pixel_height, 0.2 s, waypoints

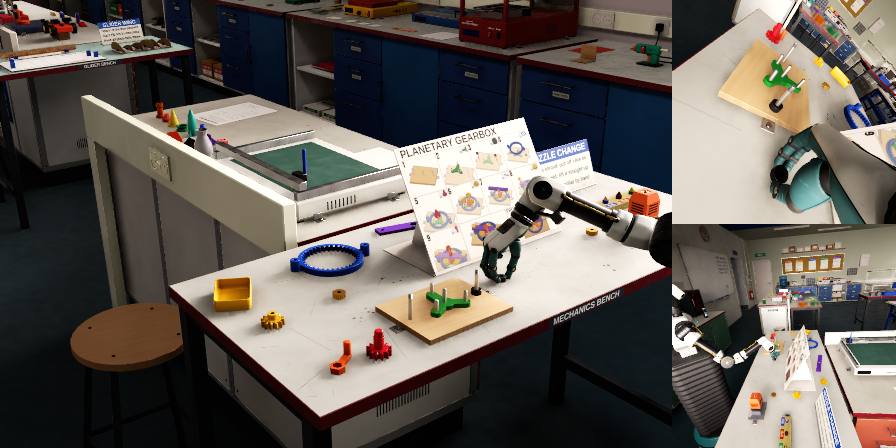R 372 870 1756, 0 100 1, -94 0 -34, 17, tips 15 30 124, 23 61 125, 6 62 125, -10 40 60, -21 40 54. Base. Camera 885, -1 38 92, 100 3 0

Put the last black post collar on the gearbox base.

R512263051500486500486t500507499i500496499m500496498r500501498l500501498 B500500500
